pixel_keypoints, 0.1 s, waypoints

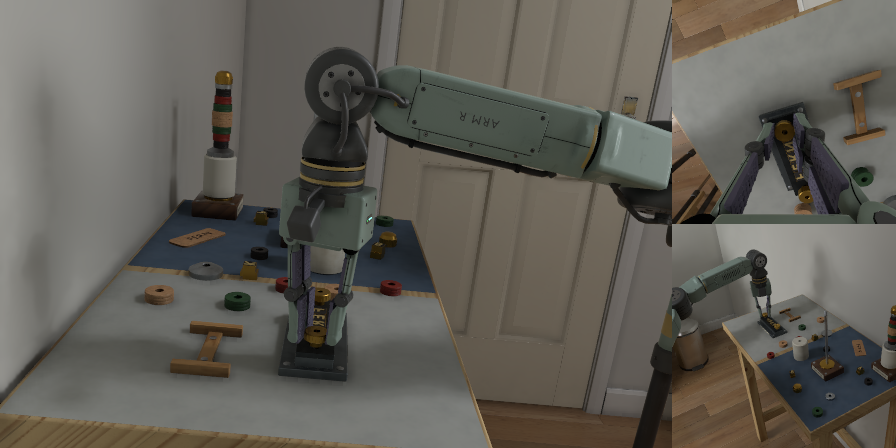R -19 103 713, -9 96 28, -95 -17 28, 23. Base. Camera 1219, 9 -95 -28

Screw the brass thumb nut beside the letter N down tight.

R492481499494655491470635510 B501500500
